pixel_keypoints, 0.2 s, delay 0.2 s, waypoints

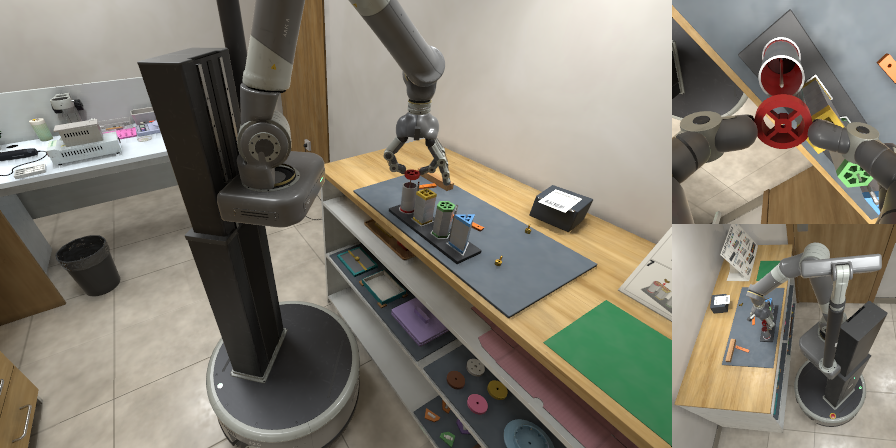R 224 -151 972, 4 82 57, 98 9 -19, 36, tips 0 -32 158, 30 94 176, 0 28 160, -30 95 177. Base. Camera 605, -2 -82 -58

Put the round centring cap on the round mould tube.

R578363520567421517581422520t500507497i500500500m500490496r500500500 B500500500
